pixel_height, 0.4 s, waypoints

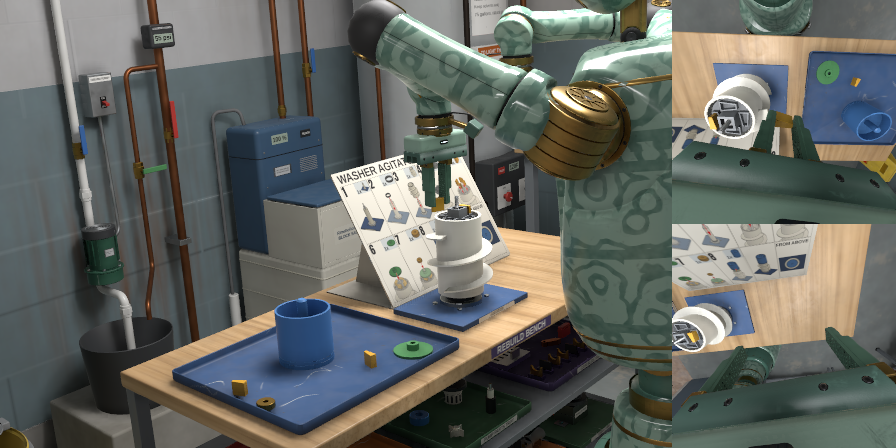R 363 295 1792, 0 100 0, 62 0 78, 110. L 157 365 1518, -1 100 -1, -83 -1 -56, 23. Base. Camera 613, -2 25 97, 100 8 0

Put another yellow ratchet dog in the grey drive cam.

R517128318500500500500 L464190242501481500477 B500499500
